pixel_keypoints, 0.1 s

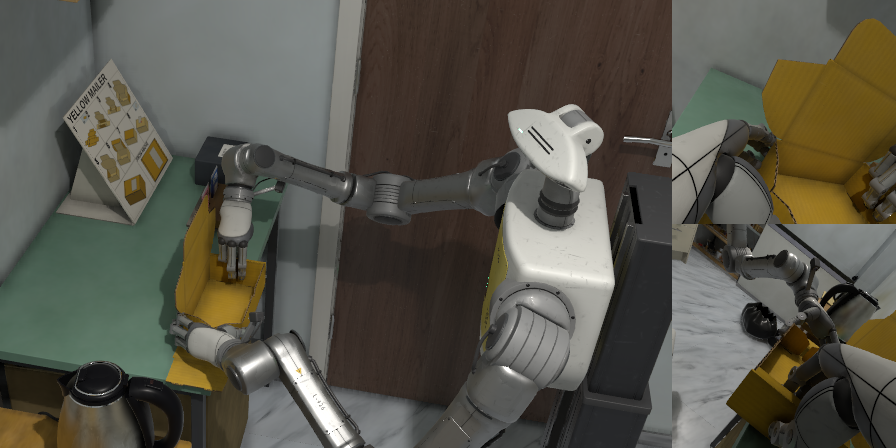R -211 99 2077, -9 87 48, -8 47 -88, 8, tips 17 42 132, 26 67 135, 7 65 135, -11 46 61. L -240 201 1927, 9 -15 98, 99 12 -7, 104, tips 9 11 131, 27 -123 127, 10 -124 129, -12 -118 128. Base. Camera 1347, 8 -81 -58

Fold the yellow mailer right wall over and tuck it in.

R404492501403561499401568503t499524489i496480492m499484492r500500500 L367675502409657503352645502t500465502i497516505m497515503r501502500 B500500500
